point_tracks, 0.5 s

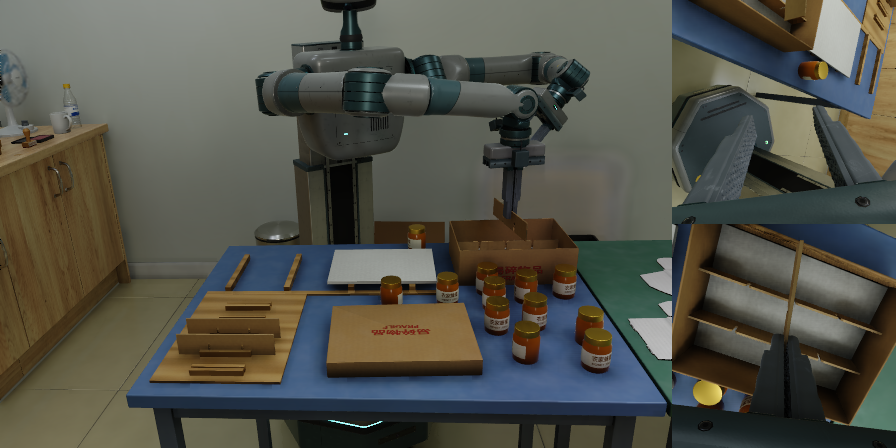R 411 -27 1361, 4 94 35, 99 -8 11, 2. L 488 -202 1569, -62 79 -2, -67 -54 -51, 58. Base. Camera 603, -5 -94 -35
0: (512.2, 162.3, 1.319)
1: (504.5, 212.1, 1.360)
2: (513.4, 211.4, 1.362)
10: (540.8, 114.3, 1.572)
11: (506.6, 140.1, 1.549)
12: (521.3, 157.4, 1.589)
base: (0.000, 0.000, 0.000)

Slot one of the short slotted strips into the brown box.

0: (512.5, 164.6, 1.322)
1: (505.3, 214.3, 1.362)
2: (513.5, 213.5, 1.365)
10: (540.7, 114.3, 1.571)
11: (506.5, 140.0, 1.549)
12: (521.1, 157.4, 1.589)
